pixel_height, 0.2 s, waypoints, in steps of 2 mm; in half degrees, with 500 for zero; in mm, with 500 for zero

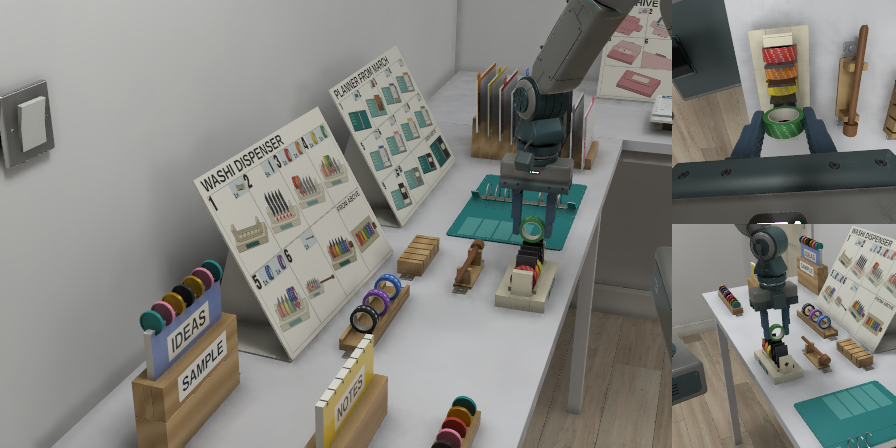R 321 627 1479, 0 100 0, -94 0 35, 41. Camera 1515, 0 38 92, 100 1 0

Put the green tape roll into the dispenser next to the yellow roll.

R531235437500500500461
